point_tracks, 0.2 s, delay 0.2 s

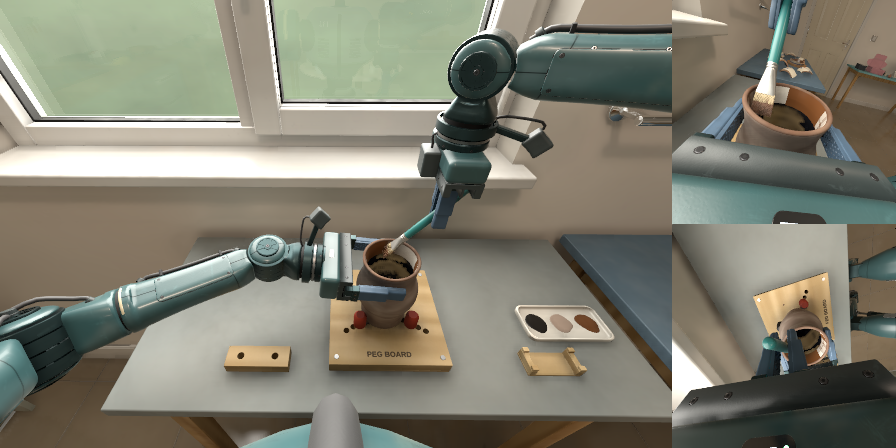R 158 -11 439, 0 76 65, -8 64 -76, 11. L 96 77 482, 99 10 7, -1 64 -77, 93. Base. Head 0 40. Camera 518, 0 -77 -64
0: (459.2, 142.3, 0.361)
1: (435.3, 209.7, 0.450)
2: (439.3, 222.2, 0.427)
10: (321.2, 261.9, 0.474)
11: (396.7, 295.7, 0.439)
12: (387.0, 244.8, 0.525)
base: (0.000, 0.000, 0.000)
head: (-0.001, 0.698)

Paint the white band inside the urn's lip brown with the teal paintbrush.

0: (462.1, 143.1, 0.359)
1: (438.6, 212.9, 0.444)
2: (441.0, 221.1, 0.429)
10: (321.4, 262.3, 0.473)
11: (396.6, 293.5, 0.442)
12: (387.6, 247.0, 0.521)
head: (-0.003, 0.697)
